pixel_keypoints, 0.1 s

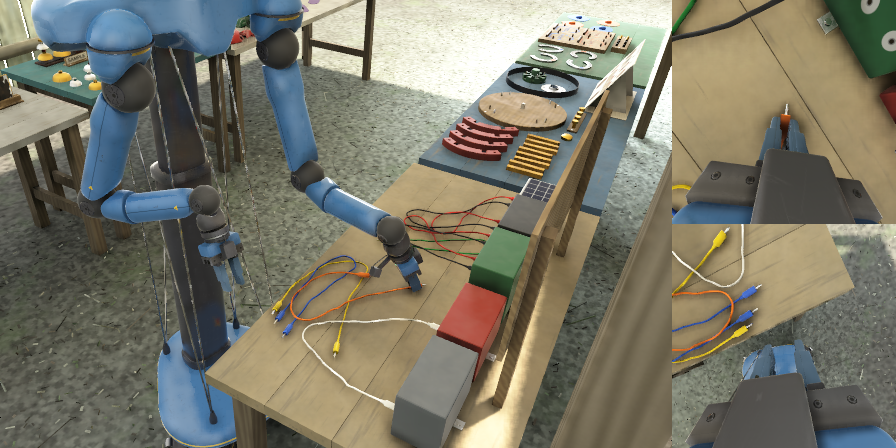R -261 149 1457, 25 92 29, -71 38 -60, 30. L 223 171 1632, 36 69 63, 29 55 -78, 12. Base. Camera 1079, 4 -82 -57

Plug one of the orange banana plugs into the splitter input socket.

R382522500 L563538491577583493575577488 B500500500
